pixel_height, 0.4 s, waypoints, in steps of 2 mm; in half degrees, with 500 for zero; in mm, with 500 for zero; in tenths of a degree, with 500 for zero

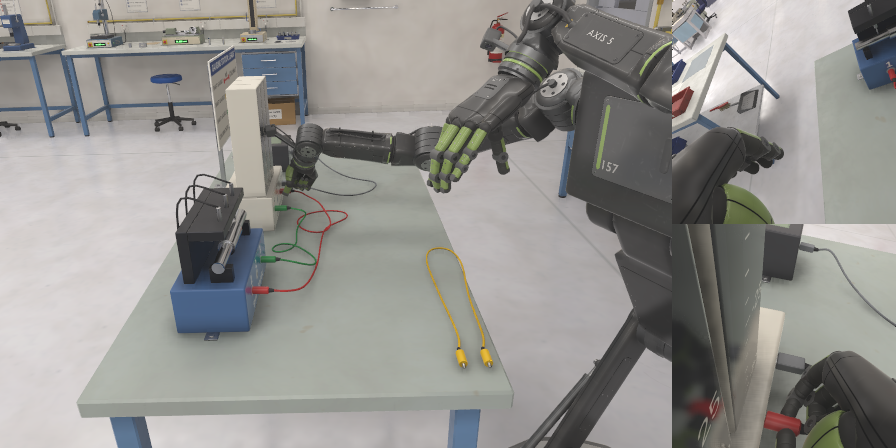R -153 529 1361, -44 90 -1, 18 10 98, 0, tips 15 36 105, 18 58 107, 6 45 63, -11 43 56, -22 42 51. L 183 257 726, 0 100 0, 91 0 40, 96, tips 15 12 123, 21 -106 124, 4 -106 125, -13 -107 122, -28 -104 102. Base. Camera 1446, -1 41 91, 100 3 0

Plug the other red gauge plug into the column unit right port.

R281194459500499501499t506522485i506476483m500500501r500499500l500500500 L469172594500500500500
